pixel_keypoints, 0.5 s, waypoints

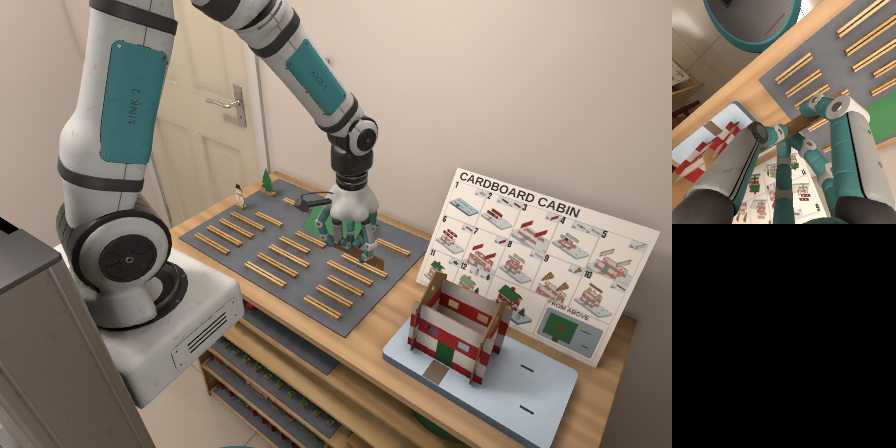R 30 44 911, 1 81 59, 61 -47 63, 2, tips 0 -6 145, 41 -13 147, 6 8 146, -6 8 146, -41 -13 147. Base. Camera 1577, -1 -81 -59

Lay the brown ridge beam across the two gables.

R615445349604534362607527359t500511493i500500500m494493494r507491494l500500500 B500500500
